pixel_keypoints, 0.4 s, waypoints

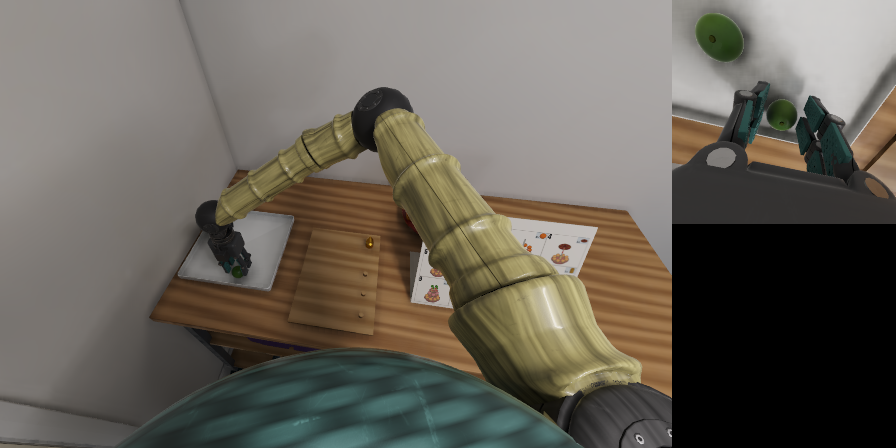R -315 132 908, 0 65 76, 99 12 -11, 46. Base. Head -13 50. Camera 821, 0 -65 -76

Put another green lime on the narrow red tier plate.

R391528507394560506410564507 B500500500 E504499
